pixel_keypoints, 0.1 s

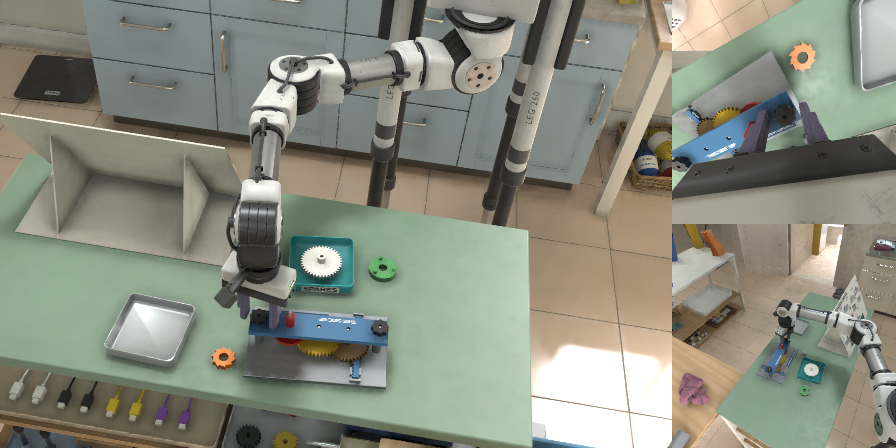R -129 154 1326, -6 69 72, -94 -28 19, 42. Base. Camera 2008, 6 -69 -72

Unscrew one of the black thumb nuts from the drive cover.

R423566500439645498407624502 B500500500
